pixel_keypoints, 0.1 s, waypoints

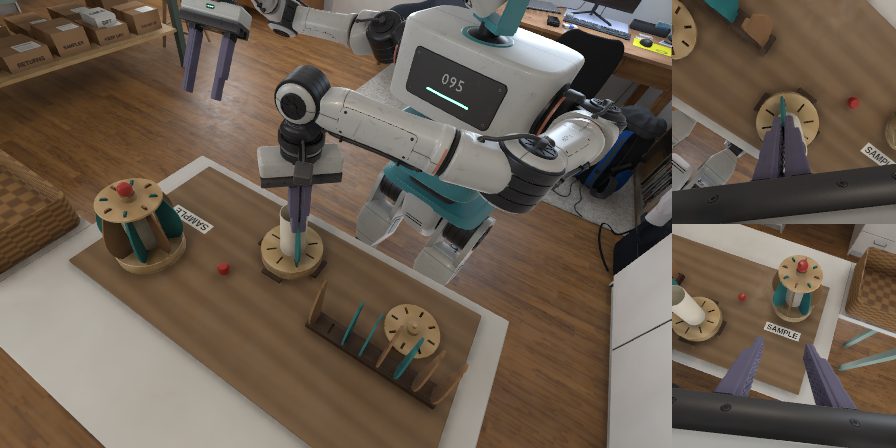R -278 -279 705, -28 93 23, -94 -32 14, 56. L -72 0 641, -11 66 74, -97 10 -24, 3. Base. Camera 656, 11 -66 -75

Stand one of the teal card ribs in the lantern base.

R378208500 L463430508456503508465501506 B500500500
